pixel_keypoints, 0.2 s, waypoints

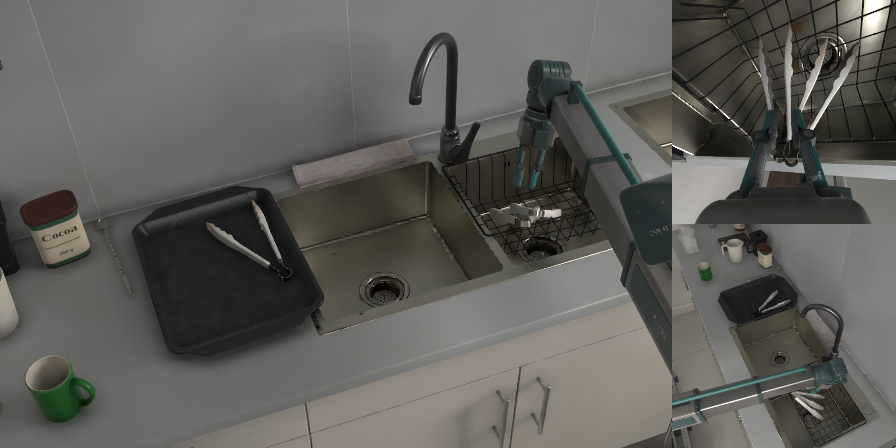R 410 -97 1840, -12 90 42, 99 11 5, 18. Camera 1398, -6 -74 -67

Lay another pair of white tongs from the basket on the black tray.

R699367509678442508695446508
